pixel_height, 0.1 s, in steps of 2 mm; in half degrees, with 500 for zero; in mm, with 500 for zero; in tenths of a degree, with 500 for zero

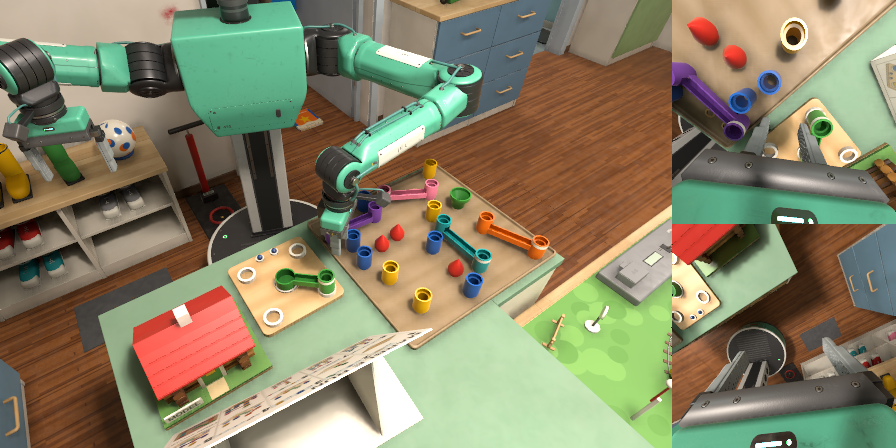R -514 491 641, 0 100 0, -97 0 -23, 110. L 1 691 621, 1 100 0, -32 0 -95, 42. Base. Camera 1561, -1 71 70, 100 1 0

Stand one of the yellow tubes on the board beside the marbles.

R078168536500500500500 L359230436501509500503 B500500500
